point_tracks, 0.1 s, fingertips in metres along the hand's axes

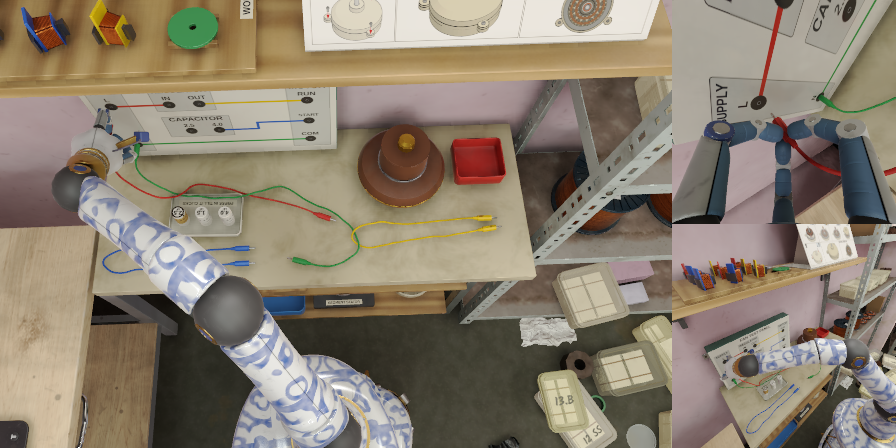R -446 -178 1069, -17 -49 86, -18 87 46, 9, tips 0 -10 131, 12 6 132, -12 6 131. Base. Camera 1129, -1 -36 -93
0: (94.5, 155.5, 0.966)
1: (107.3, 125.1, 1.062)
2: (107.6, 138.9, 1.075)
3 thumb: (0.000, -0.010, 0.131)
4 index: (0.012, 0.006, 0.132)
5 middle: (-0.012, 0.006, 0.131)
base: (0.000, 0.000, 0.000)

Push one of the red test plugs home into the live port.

0: (95.0, 154.5, 0.967)
1: (107.5, 126.1, 1.065)
2: (107.7, 135.7, 1.075)
4 index: (0.000, 0.004, 0.123)
5 middle: (0.001, 0.004, 0.122)
